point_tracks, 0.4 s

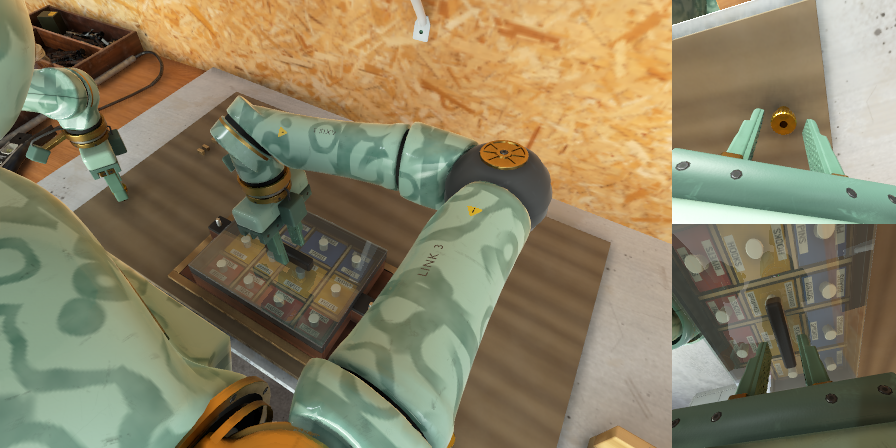R -73 36 650, 15 69 71, 54 -66 53, 32. L -433 -76 823, -1 63 77, -51 -67 54, 47. Base. Camera 639, 0 -63 -78
0: (268.2, 188.4, 0.566)
1: (278.1, 257.5, 0.637)
2: (297.8, 234.9, 0.664)
10: (89.7, 136.5, 0.731)
11: (112.8, 174.6, 0.841)
12: (120.6, 195.3, 0.806)
base: (0.000, 0.000, 0.000)

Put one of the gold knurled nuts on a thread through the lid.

0: (305.2, 212.7, 0.519)
1: (306.0, 290.1, 0.583)
2: (339.2, 262.6, 0.612)
10: (89.9, 137.6, 0.732)
11: (114.5, 179.7, 0.835)
12: (119.0, 191.6, 0.814)
